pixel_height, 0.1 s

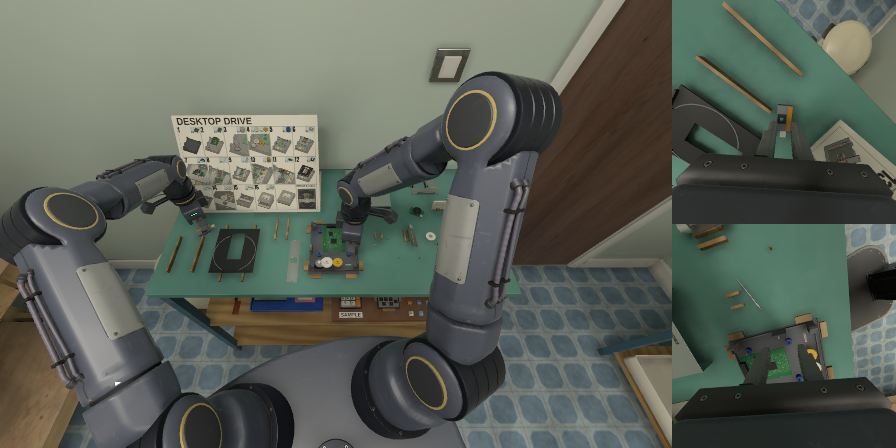R 47 654 406, 0 100 0, -17 1 -99, 39. L -410 685 488, 0 100 0, -57 0 82, 19. Base. Head -15 54. Camera 724, 0 81 58, 100 0 0

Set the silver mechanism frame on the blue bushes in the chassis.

R361229084499498500500 L201223039 B500500500
